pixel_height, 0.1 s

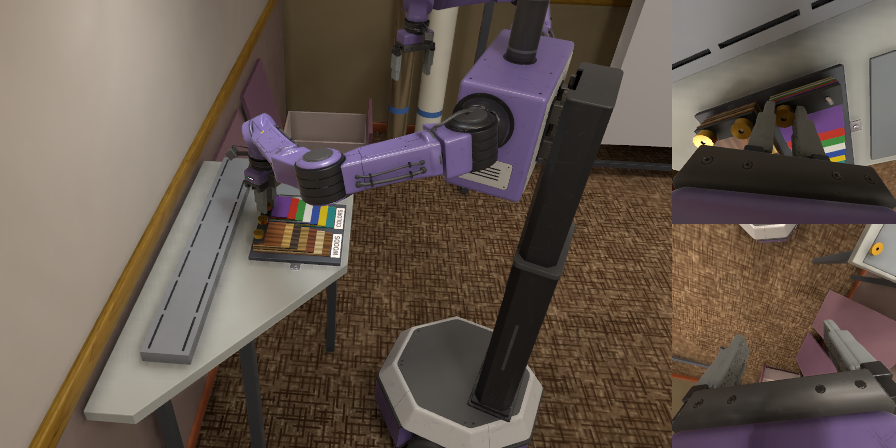R 233 677 1554, 0 100 0, -91 0 -42, 94. L -159 872 1161, 0 100 0, 56 0 83, 24. Base. Camera 935, 1 63 78, 100 -2 0

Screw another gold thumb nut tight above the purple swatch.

R410071258 L265204062500564501490 B500500500
